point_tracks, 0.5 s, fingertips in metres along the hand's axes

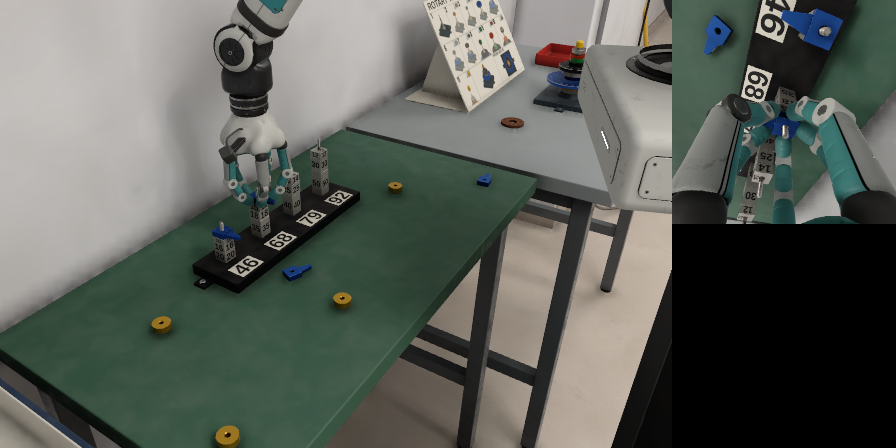R -133 -52 1031, 1 85 53, -37 -48 79, 26, tips 0 -21 147, 17 -6 147, 12 17 147, -13 17 147, -22 -5 148. Base. Camera 599, -2 -85 -53
0: (250.5, 126.8, 0.968)
1: (260.4, 198.7, 1.013)
2: (253.1, 186.7, 1.050)
3 thumb: (0.000, -0.021, 0.147)
4 index: (0.017, -0.006, 0.147)
5 middle: (0.012, 0.017, 0.147)
6 ring: (-0.013, 0.017, 0.147)
7 little: (-0.022, -0.005, 0.148)
base: (0.000, 0.000, 0.000)

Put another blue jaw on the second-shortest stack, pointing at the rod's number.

0: (250.6, 111.1, 0.948)
1: (262.1, 188.0, 0.985)
2: (251.7, 170.9, 1.038)
3 thumb: (0.000, -0.034, 0.145)
4 index: (0.031, -0.010, 0.145)
5 middle: (0.019, 0.026, 0.146)
6 ring: (-0.018, 0.024, 0.147)
7 little: (-0.032, -0.011, 0.146)
